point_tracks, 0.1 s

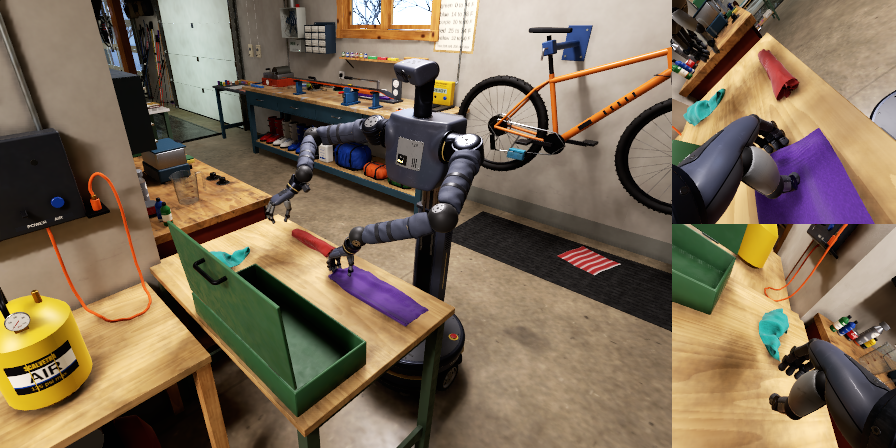R -242 -19 1734, -8 90 42, -93 8 -35, 37, tips 15 21 124, 21 73 125, 4 73 125, -13 73 122, -27 76 109. L 31 184 1610, 5 90 44, 68 29 -68, 46, tips 15 -16 124, 21 -76 125, 4 -77 125, -13 -78 122, -28 -80 109. Base. Camera 926, -2 -89 -46
0: (279.1, 192.5, 1.684)
1: (285.0, 218.1, 1.744)
2: (271.9, 219.1, 1.724)
3: (0.015, 0.021, 0.124)
4: (0.021, 0.073, 0.125)
5: (0.004, 0.073, 0.125)
6: (-0.013, 0.073, 0.122)
7: (-0.027, 0.076, 0.109)
10: (341.7, 242.8, 1.558)
11: (348.6, 272.4, 1.588)
12: (337.3, 266.3, 1.632)
13: (0.015, -0.016, 0.124)
14: (0.021, -0.076, 0.125)
15: (0.004, -0.077, 0.125)
16: (-0.013, -0.078, 0.122)
17: (-0.028, -0.080, 0.109)
base: (0.000, 0.000, 0.000)

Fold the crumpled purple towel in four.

0: (278.9, 192.7, 1.684)
1: (284.9, 218.3, 1.744)
2: (271.8, 219.3, 1.724)
7: (-0.027, 0.075, 0.109)
10: (341.7, 244.1, 1.560)
11: (349.0, 273.6, 1.589)
12: (337.4, 267.5, 1.635)
14: (0.021, -0.078, 0.126)
16: (-0.012, -0.078, 0.122)
17: (-0.027, -0.080, 0.109)
